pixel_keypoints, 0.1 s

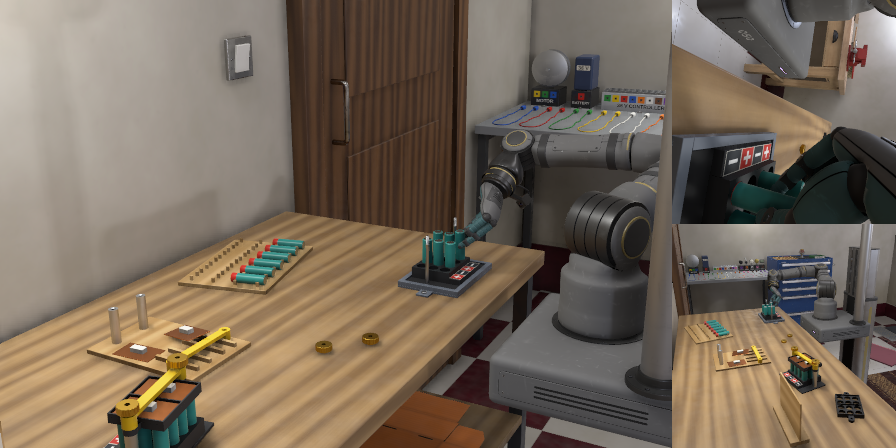R 234 31 1562, -67 70 23, -2 30 -95, 6, tips 13 26 104, 13 52 106, 6 38 53. Base. Camera 573, -3 -95 -30

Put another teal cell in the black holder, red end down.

R671462501624527500625533503t501512497i501488496m500500500 B500500500
